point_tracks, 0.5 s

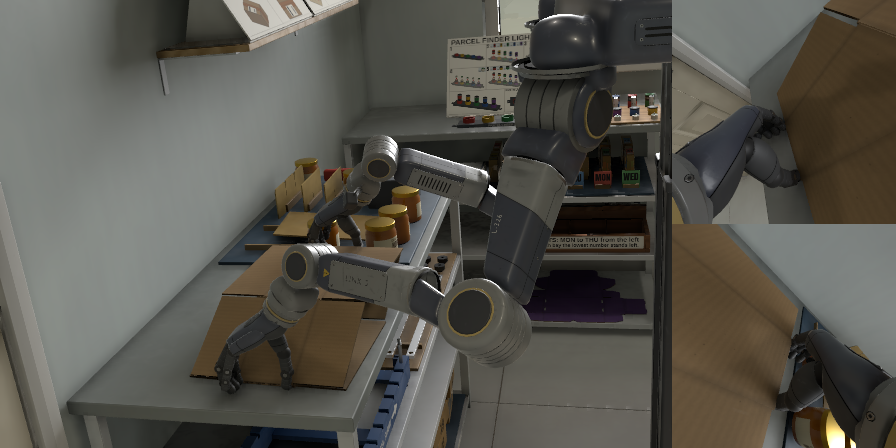R 5 59 1650, 15 87 46, -92 -5 40, 68, tips 13 6 124, 20 88 126, 5 88 126, -12 89 122, -28 90 109. L -120 251 1304, 10 94 33, 96 -1 -27, 68, tips 13 -5 124, 20 -88 125, 4 -87 125, -12 -88 121, -27 -91 109. Base. Camera 668, -11 -94 -33
0: (328.1, 199.8, 1.594)
1: (357.4, 253.5, 1.632)
2: (317.9, 250.7, 1.667)
3: (0.013, 0.006, 0.124)
4: (0.020, 0.088, 0.126)
5: (0.005, 0.088, 0.126)
6: (-0.012, 0.089, 0.122)
7: (-0.028, 0.090, 0.109)
10: (249.9, 312.0, 1.264)
11: (286.0, 380.4, 1.292)
12: (234.7, 378.2, 1.315)
13: (0.013, -0.005, 0.124)
14: (0.020, -0.088, 0.125)
15: (0.004, -0.087, 0.125)
16: (-0.012, -0.088, 0.121)
17: (-0.027, -0.091, 0.109)
base: (0.000, 0.000, 0.000)

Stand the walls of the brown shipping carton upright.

0: (316.2, 188.6, 1.533)
1: (348.5, 238.7, 1.589)
2: (310.7, 236.1, 1.620)
3: (0.016, 0.012, 0.125)
4: (0.021, 0.085, 0.126)
5: (0.004, 0.086, 0.126)
10: (245.6, 319.3, 1.249)
11: (287.2, 380.9, 1.292)
12: (236.2, 379.2, 1.317)
13: (0.019, -0.007, 0.125)
14: (0.022, -0.088, 0.126)
15: (0.005, -0.089, 0.126)
16: (-0.012, -0.089, 0.122)
